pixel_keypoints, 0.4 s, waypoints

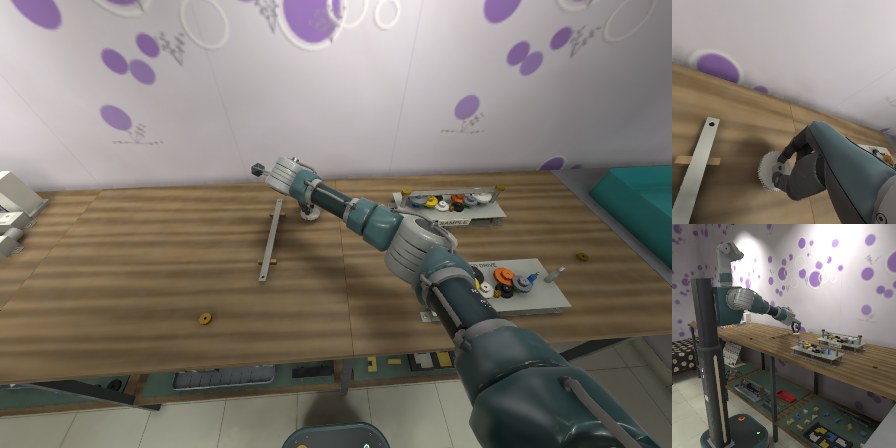R -80 -50 770, -1 67 75, 44 -67 60, 5, tips 14 31 124, 16 58 126, 6 44 65, -10 41 57, -21 40 52. Base. Camera 590, 0 -67 -75

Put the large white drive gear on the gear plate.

R505432432503484443505480437t503513496i502489496m500501498r500501499l500501499 B500500500
